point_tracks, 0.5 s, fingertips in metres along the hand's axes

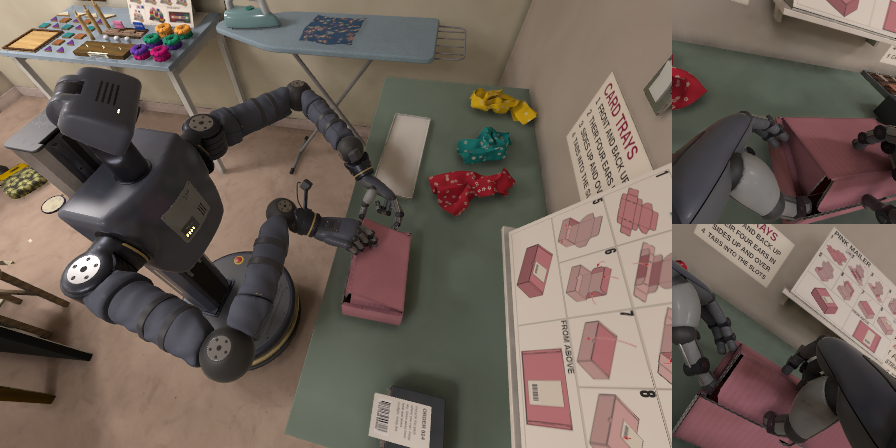R 68 52 797, 54 53 66, 82 -13 -56, 32, tips 15 15 124, 15 80 125, 7 44 68, -10 41 61, -22 41 55. L 117 1 862, -13 99 11, -99 -14 8, 72, tips 18 -4 125, 24 -91 125, 6 -90 125, -10 -41 66, -21 -39 60. Base. Camera 1605, -6 -56 -83
0: (336.6, 218.3, 0.718)
1: (352.9, 244.4, 0.812)
2: (370.5, 242.5, 0.783)
3 thumb: (0.015, 0.015, 0.124)
4 index: (0.015, 0.080, 0.125)
5 middle: (0.007, 0.044, 0.068)
6 ring: (-0.010, 0.041, 0.061)
7 little: (-0.022, 0.041, 0.055)
10: (383.6, 179.9, 0.850)
11: (360.8, 221.0, 0.866)
12: (393.9, 225.6, 0.859)
13 thumb: (0.018, -0.004, 0.125)
14 index: (0.024, -0.091, 0.125)
15 middle: (0.006, -0.090, 0.125)
16 ring: (-0.010, -0.041, 0.066)
17 little: (-0.021, -0.039, 0.060)
base: (0.000, 0.000, 0.000)

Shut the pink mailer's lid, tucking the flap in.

0: (343.6, 221.9, 0.712)
1: (343.7, 246.1, 0.818)
2: (364.7, 247.5, 0.800)
3 thumb: (0.015, 0.011, 0.124)
4 index: (0.015, 0.081, 0.126)
5 middle: (0.006, 0.044, 0.067)
6 ring: (-0.010, 0.041, 0.060)
10: (384.4, 175.6, 0.849)
11: (364.2, 217.2, 0.867)
12: (392.1, 221.0, 0.860)
13 thumb: (0.015, -0.010, 0.124)
14 index: (0.023, -0.083, 0.125)
15 middle: (0.006, -0.083, 0.126)
16 ring: (-0.010, -0.040, 0.065)
17 little: (-0.021, -0.039, 0.059)
